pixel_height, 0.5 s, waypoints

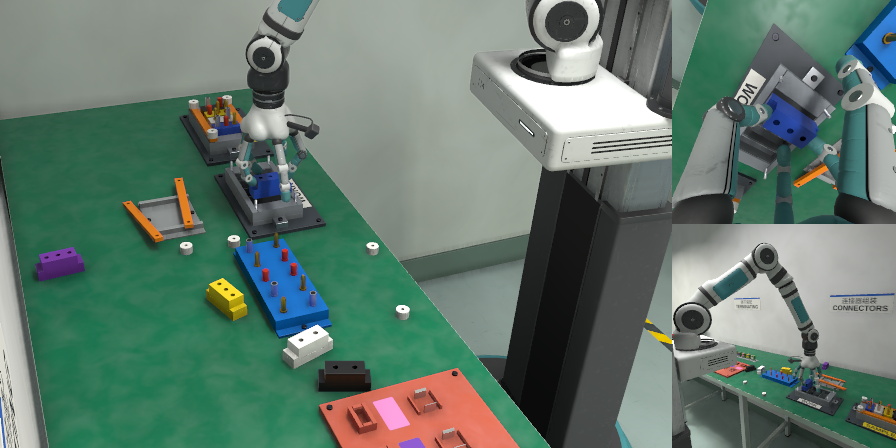R -103 798 1448, 0 100 0, -100 0 -9, 50, tips 0 -35 147, 90 -29 144, 22 32 147, -15 21 144, -90 -29 144. Base. Camera 884, 2 53 85, 100 -3 0

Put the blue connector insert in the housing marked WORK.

R268172085500500500488t500505498i504499498m496490497r498503501l495498497 B500500500
